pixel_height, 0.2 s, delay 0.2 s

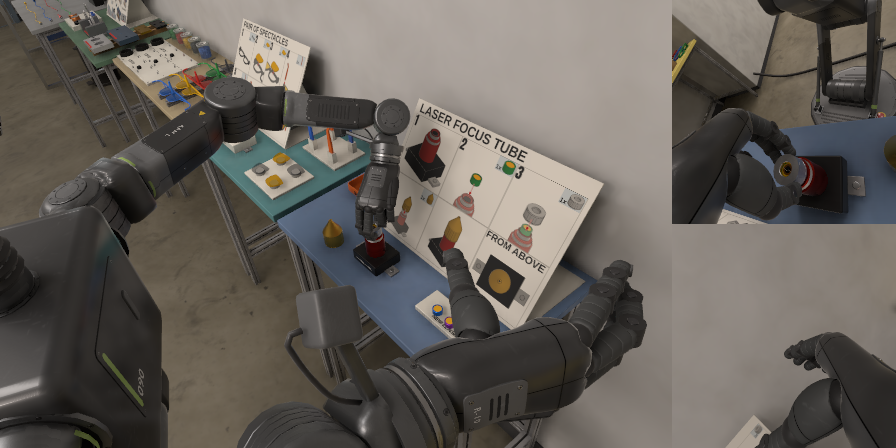R 110 284 243, 36 18 92, 93 -6 -35, 96, tips 15 -12 123, 21 106 124, 4 106 125, -13 107 122, -28 104 102. L -16 658 719, 0 100 0, 40 0 92, 25, tips 14 -27 124, 25 -67 126, 6 -67 125, -10 -40 61, -21 -40 55. Base. Camera 756, -10 66 74, 99 14 0

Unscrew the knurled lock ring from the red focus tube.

R531269472500500500500t500500500 L372225099501397500485t505476492i498513497m499511496r500499496l500499497 B500500500
